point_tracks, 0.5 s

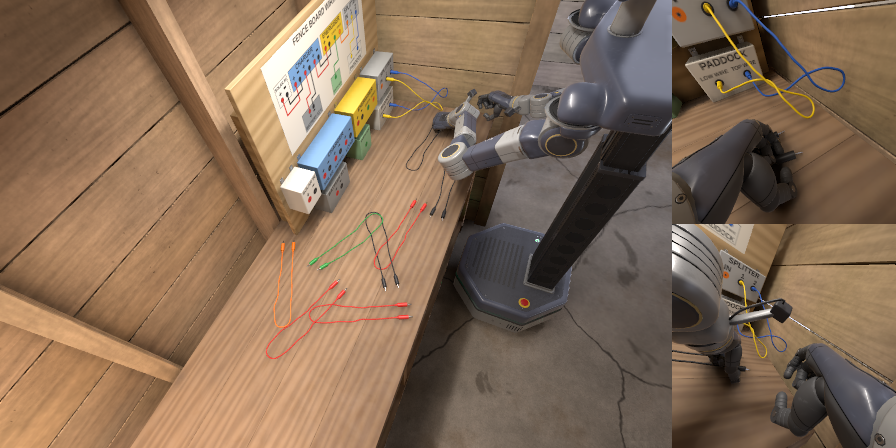R 589 -451 1398, -29 27 92, -44 -89 12, 11, tips 17 29 106, 18 65 108, 6 43 74, -10 40 66, -21 39 60. L 480 -423 1505, 40 20 89, 80 41 -45, 10, tips 17 -30 106, 17 -65 108, 6 -44 74, -10 -40 66, -21 -39 60. Base. Camera 1047, -16 -57 -81
0: (502.4, 93.3, 1.288)
1: (482.4, 114.7, 1.396)
2: (478.7, 108.3, 1.400)
3: (0.017, 0.029, 0.106)
4: (0.018, 0.065, 0.108)
5: (0.006, 0.043, 0.074)
6: (-0.010, 0.040, 0.066)
7: (-0.021, 0.039, 0.060)
10: (441.6, 112.5, 1.398)
11: (448.3, 126.8, 1.498)
12: (441.9, 124.9, 1.512)
13: (0.017, -0.030, 0.106)
14: (0.017, -0.065, 0.108)
15: (0.006, -0.044, 0.074)
16: (-0.010, -0.040, 0.066)
17: (-0.021, -0.039, 0.060)
base: (0.000, 0.000, 0.000)

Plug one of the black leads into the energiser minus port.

0: (502.4, 93.4, 1.288)
1: (482.4, 114.8, 1.396)
2: (478.7, 108.4, 1.400)
10: (441.6, 112.8, 1.399)
11: (447.5, 126.8, 1.501)
12: (442.7, 125.4, 1.511)
13: (0.017, -0.034, 0.106)
14: (0.019, -0.058, 0.108)
16: (-0.010, -0.040, 0.065)
